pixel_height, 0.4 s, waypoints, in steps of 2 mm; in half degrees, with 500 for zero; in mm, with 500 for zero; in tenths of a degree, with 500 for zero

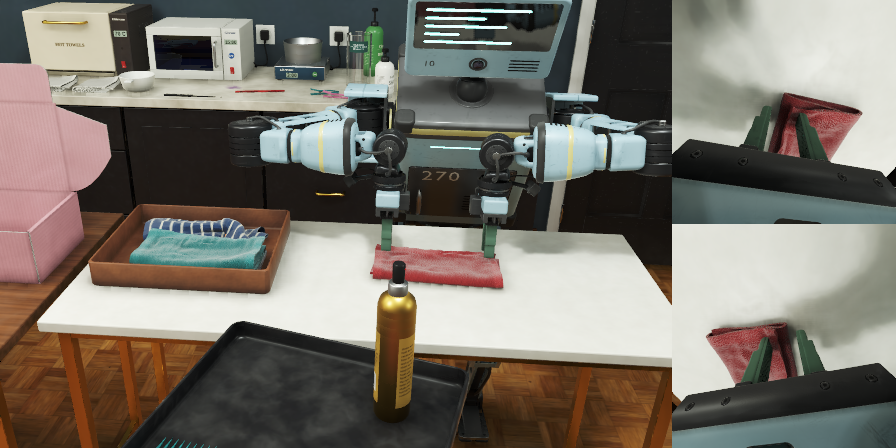R 114 645 1276, -1 99 -13, 11 13 98, 33. L 327 644 1247, -1 99 -13, -10 -13 -99, 34. Base. Camera 1477, 0 43 90, 100 -1 0

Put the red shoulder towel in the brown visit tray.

R386234422504500500511 L486241422504500500511 B500500500
